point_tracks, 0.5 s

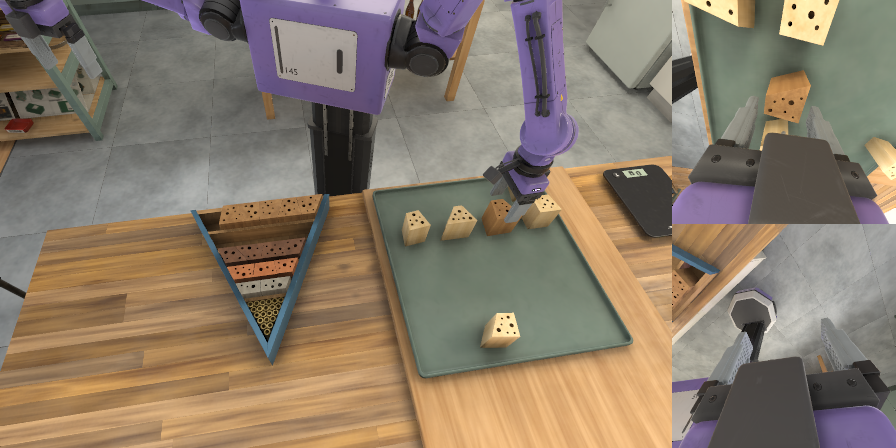R -521 -313 739, 0 56 83, -96 -24 17, 94. L 378 -45 842, 0 56 83, 18 82 -55, 66. Base. Camera 787, 0 -56 -83
0: (28.2, -0.7, 0.640)
1: (94.1, 68.8, 0.730)
2: (45.6, 58.8, 0.749)
10: (526.7, 166.0, 0.742)
11: (512.5, 218.3, 0.818)
12: (496.0, 187.9, 0.866)
base: (0.000, 0.000, 0.000)

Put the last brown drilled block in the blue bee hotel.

0: (28.3, -0.6, 0.640)
1: (94.2, 68.8, 0.730)
2: (45.7, 58.8, 0.749)
10: (522.9, 172.5, 0.757)
11: (509.3, 223.3, 0.833)
12: (493.3, 193.2, 0.881)
